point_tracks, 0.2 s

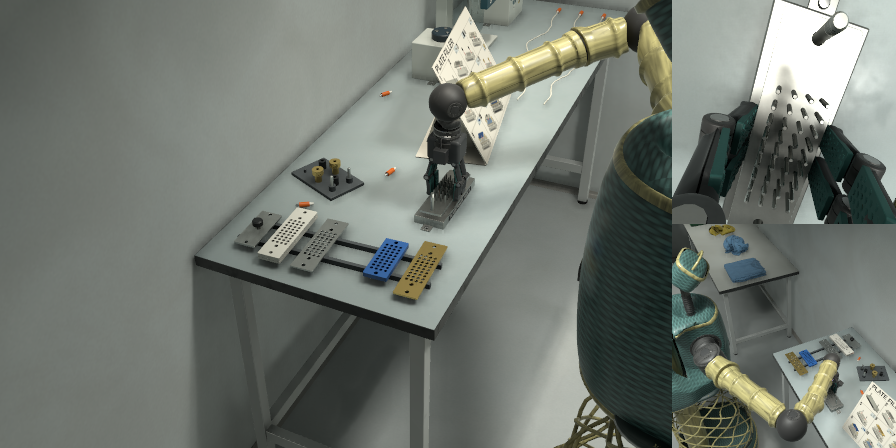R 267 -89 1974, 6 81 59, 88 24 -41, 56. Base. Camera 1140, -5 -81 -58
0: (446.0, 143.7, 1.903)
1: (430.5, 183.0, 1.990)
2: (459.7, 189.8, 1.958)
base: (0.000, 0.000, 0.000)

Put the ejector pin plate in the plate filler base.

0: (446.2, 145.0, 1.905)
1: (432.4, 184.6, 1.990)
2: (458.3, 190.6, 1.962)
